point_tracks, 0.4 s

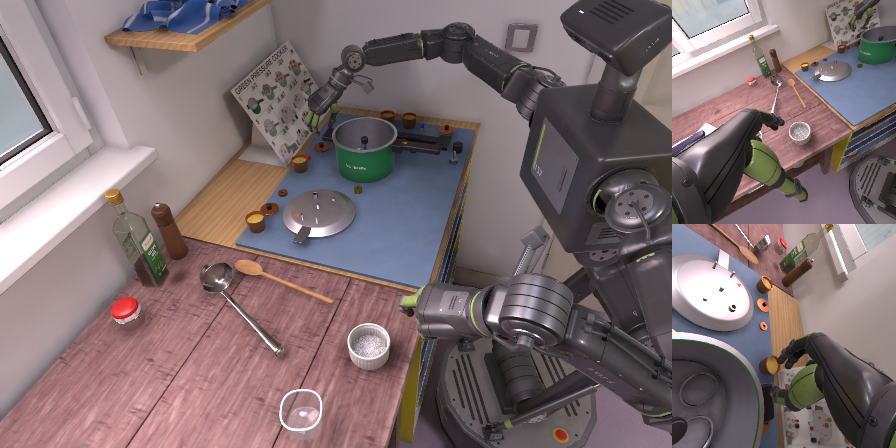R -39 -297 1396, -5 60 80, -82 43 -37, 36, tips 15 22 124, 24 73 125, 6 72 125, -10 41 66, -21 40 59. L 174 148 708, 22 48 85, 89 26 -38, 96, tips 15 12 123, 23 -106 124, 6 -106 125, -10 -40 66, -21 -39 60. Base. Camera 877, -7 -74 -67
0: (323.6, 94.2, 1.300)
1: (329.8, 123.2, 1.407)
2: (314.6, 129.5, 1.386)
3: (0.015, 0.022, 0.124)
4: (0.024, 0.073, 0.125)
5: (0.006, 0.072, 0.125)
6: (-0.010, 0.041, 0.066)
7: (-0.021, 0.040, 0.059)
10: (445.9, 290.2, 0.606)
11: (484.3, 330.7, 0.686)
12: (411.3, 305.4, 0.730)
13: (0.015, 0.012, 0.123)
14: (0.023, -0.106, 0.124)
15: (0.006, -0.106, 0.125)
16: (-0.010, -0.040, 0.066)
17: (-0.021, -0.039, 0.060)
base: (0.000, 0.000, 0.000)

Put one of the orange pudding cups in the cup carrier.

0: (296.8, 111.4, 1.313)
1: (307.2, 134.8, 1.425)
2: (289.7, 138.3, 1.417)
3: (0.015, 0.021, 0.124)
5: (0.006, 0.073, 0.125)
7: (-0.022, 0.039, 0.060)
10: (445.8, 290.8, 0.606)
11: (484.2, 331.2, 0.686)
12: (411.1, 305.8, 0.730)
15: (0.005, -0.106, 0.125)
